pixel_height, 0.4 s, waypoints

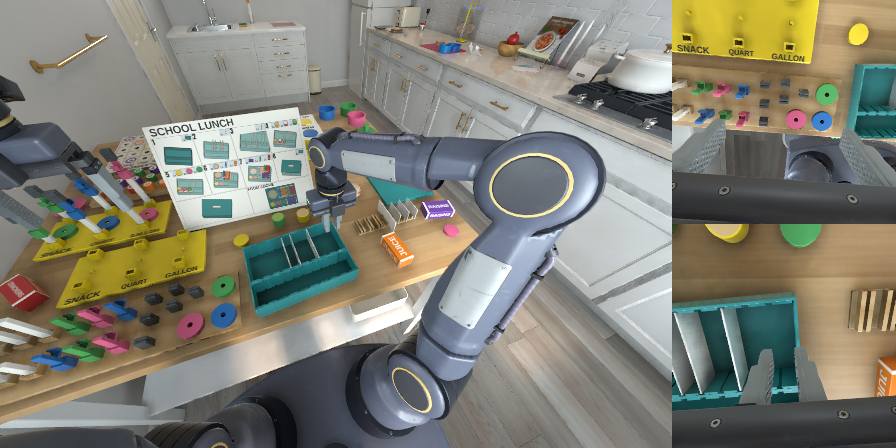R -11 456 395, 0 100 0, 92 0 39, 20. L -395 246 242, 0 100 0, 95 0 32, 110. Base. Head -19 49. Camera 543, 0 75 66, 100 0 0

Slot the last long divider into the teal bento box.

R379204089500505500500 L078210297500500500500 B500500500
